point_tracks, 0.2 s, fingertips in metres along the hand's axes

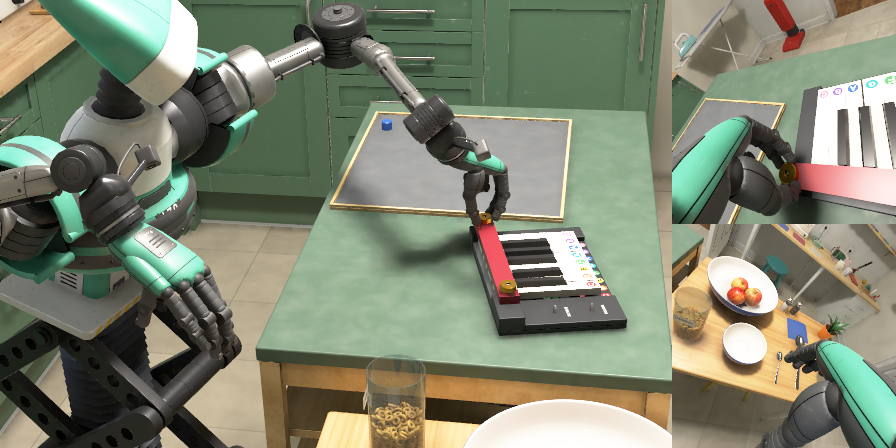R -176 122 1299, 5 89 46, 89 17 -42, 96, tips 15 -12 123, 21 106 124, 4 106 125, -13 107 122, -28 104 102. L 248 -16 1861, 5 89 46, -81 30 -50, 20, tips 16 -28 125, 24 -62 126, 6 -64 125, -10 -40 66, -21 -40 59. Base. Camera 915, -4 -89 -46
0: (171.5, 236.5, 1.244)
1: (142.8, 317.4, 1.323)
2: (226.2, 337.8, 1.274)
3 thumb: (0.015, -0.012, 0.123)
4 index: (0.021, 0.106, 0.124)
5 middle: (0.004, 0.106, 0.125)
6 ring: (-0.013, 0.107, 0.122)
7 little: (-0.028, 0.104, 0.102)
10: (484.3, 147.1, 1.807)
11: (474.8, 216.9, 1.851)
12: (492.8, 209.7, 1.871)
13 thumb: (0.016, -0.028, 0.125)
14 index: (0.024, -0.062, 0.126)
15 middle: (0.006, -0.064, 0.125)
16 ring: (-0.010, -0.040, 0.066)
17 little: (-0.021, -0.040, 0.059)
base: (0.000, 0.000, 0.000)

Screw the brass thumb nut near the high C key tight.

0: (171.6, 236.9, 1.243)
1: (142.8, 317.7, 1.323)
2: (226.2, 338.1, 1.274)
10: (484.4, 147.5, 1.806)
11: (478.6, 215.6, 1.856)
12: (488.6, 211.6, 1.867)
13 thumb: (0.018, -0.052, 0.116)
14 index: (0.022, -0.050, 0.121)
15 middle: (0.005, -0.054, 0.120)
16 ring: (-0.010, -0.040, 0.063)
17 little: (-0.021, -0.040, 0.056)
